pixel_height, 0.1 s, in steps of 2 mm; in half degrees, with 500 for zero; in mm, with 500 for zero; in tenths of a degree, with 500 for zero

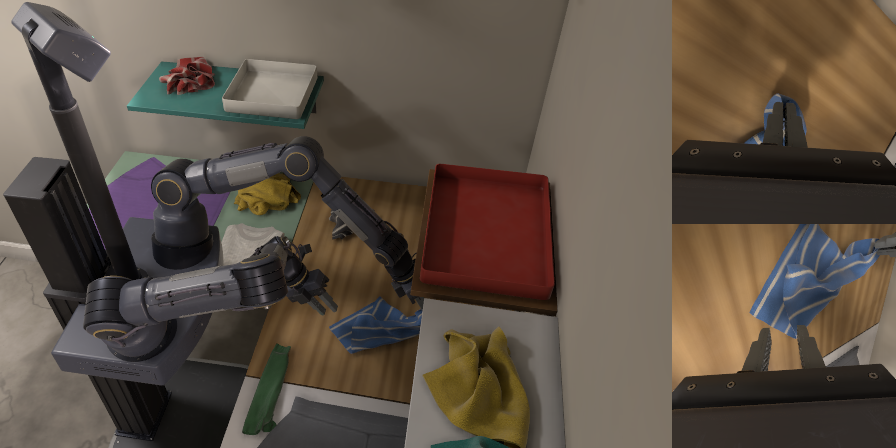R -50 1310 1022, 56 82 -13, 80 -57 -18, 30. L 208 1333 1048, 43 90 -10, 24 -22 -94, 2. Base. Camera 2154, -1 70 72, 100 2 0

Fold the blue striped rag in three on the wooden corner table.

R328306422508513501500 L424301410499505500502 B500500500
